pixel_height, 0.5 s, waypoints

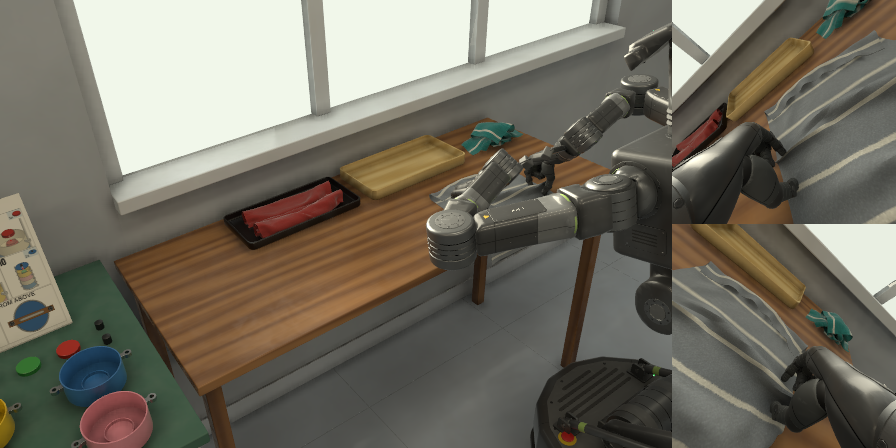R 504 922 1531, 0 100 1, -52 -1 85, 19, tips 15 24 124, 15 73 125, 6 43 73, -10 41 65, -21 39 58. L 297 921 1398, 0 100 1, 53 1 -85, 22, tips 15 -23 124, 15 -76 126, 6 -43 72, -10 -41 65, -21 -39 58. Base. Camera 937, -3 55 83, 100 6 0

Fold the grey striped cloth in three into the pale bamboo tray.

R545190014500500500502t500498500i500500500m500500500r500500500l500500500 L475219013499500500499t500500500i500502500m500500500r500500500l500500499 B500500500
